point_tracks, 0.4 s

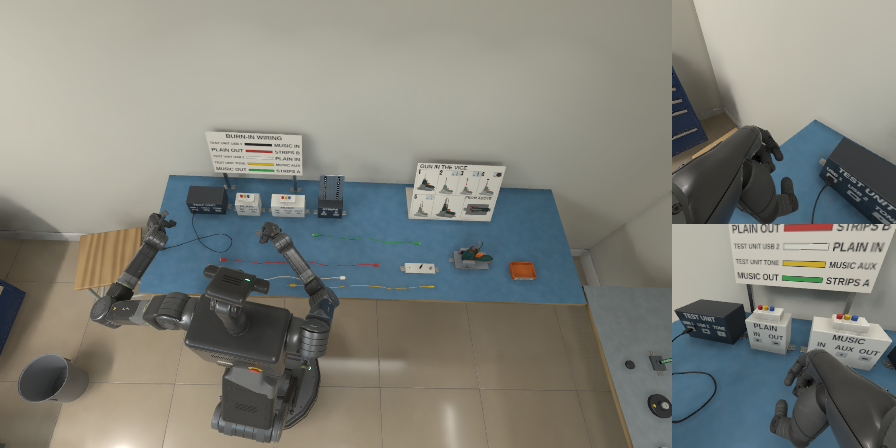R -348 53 1835, -61 35 71, 7 -87 49, 11, tips 17 29 106, 17 65 108, 6 43 74, -10 40 66, -22 39 60. L -734 -20 1734, 26 -11 96, 88 43 -19, 14, tips 17 -27 107, 17 -68 108, 6 -43 74, -10 -40 66, -21 -39 60. Base. Camera 1710, 5 -49 -87
0: (273.2, 225.4, 1.750)
1: (259.7, 237.3, 1.828)
2: (260.8, 231.5, 1.843)
3: (0.017, 0.029, 0.106)
4: (0.017, 0.065, 0.108)
5: (0.006, 0.043, 0.074)
6: (-0.010, 0.040, 0.066)
7: (-0.022, 0.039, 0.060)
10: (148.6, 221.3, 1.619)
11: (171.2, 220.0, 1.730)
12: (165.1, 216.7, 1.737)
13: (0.017, -0.027, 0.107)
14: (0.017, -0.068, 0.108)
15: (0.006, -0.043, 0.074)
16: (-0.010, -0.040, 0.066)
17: (-0.021, -0.039, 0.060)
base: (0.000, 0.000, 0.000)

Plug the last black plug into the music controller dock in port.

0: (273.6, 225.4, 1.750)
1: (260.0, 237.3, 1.827)
2: (261.1, 231.5, 1.843)
3: (0.017, 0.028, 0.106)
5: (0.007, 0.044, 0.075)
7: (-0.021, 0.039, 0.060)
10: (149.0, 221.2, 1.618)
11: (171.5, 219.9, 1.730)
12: (165.4, 216.6, 1.736)
13: (0.017, -0.026, 0.107)
15: (0.006, -0.044, 0.074)
base: (-0.001, 0.045, 0.066)
